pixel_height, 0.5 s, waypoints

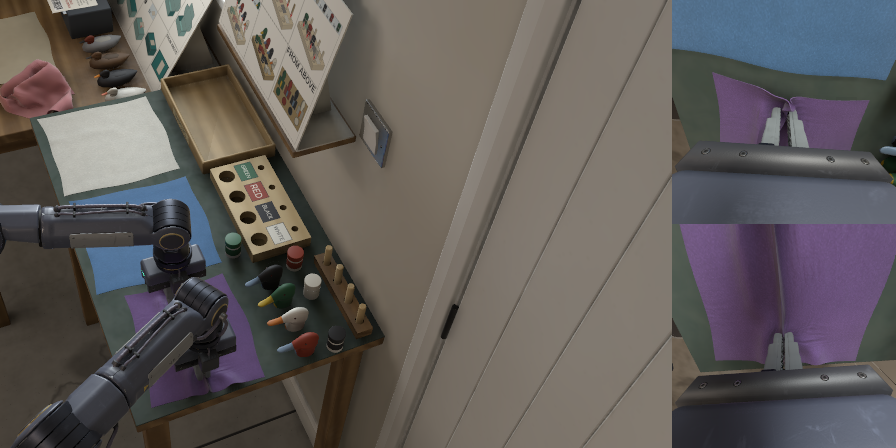R -97 1349 755, 0 100 1, 90 0 44, 2. L -165 1349 913, 0 100 0, 90 0 43, 9. Base. Camera 1362, 8 76 64, 99 -11 0

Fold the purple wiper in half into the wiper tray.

R202363044500501499498 L174288043500500500496
